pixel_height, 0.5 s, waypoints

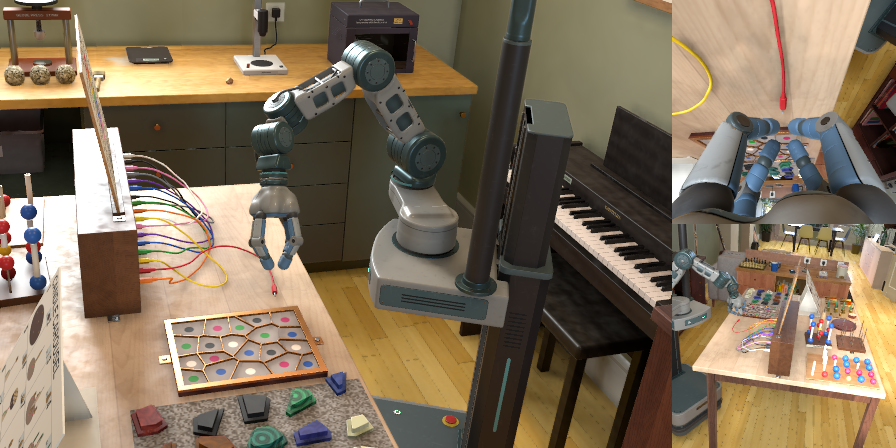R -70 851 1476, 9 87 -49, 80 -35 -48, 23, tips 0 -21 157, 21 0 157, 0 21 157, -21 0 157. Base. Camera 925, 3 45 89, 100 -7 0

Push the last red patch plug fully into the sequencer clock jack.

R273280025501500501501t500499500i501500500m500500500r500500500 B500500500
